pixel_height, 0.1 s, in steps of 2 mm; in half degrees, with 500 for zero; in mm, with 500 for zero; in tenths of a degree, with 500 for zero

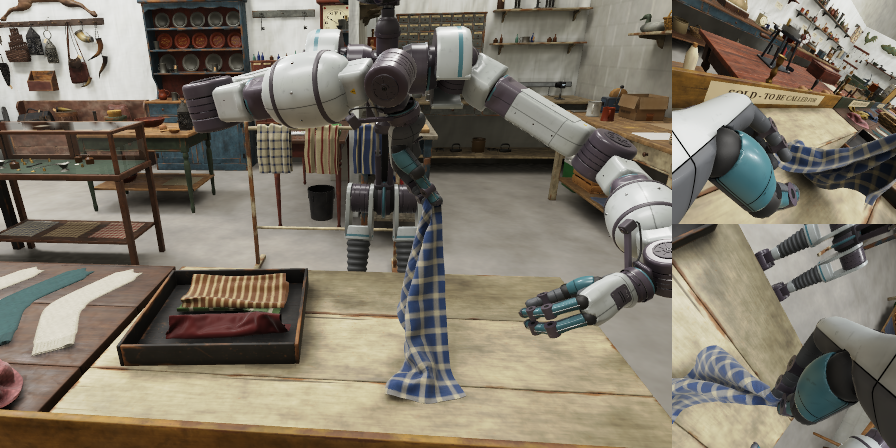R 183 284 861, 46 79 -40, 2 44 90, 0, tips 15 50 153, 30 59 154, 5 66 155. L 370 467 738, -76 47 44, 50 0 87, 29, tips 21 -33 153, 30 -83 154, 6 -83 155. Base. Camera 1402, -1 36 93, 100 2 0

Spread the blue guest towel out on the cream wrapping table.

R428198560500500500501t507513496i500494497m501495497 L523304468500496501501t500501500i500500500m500500500 B500500500
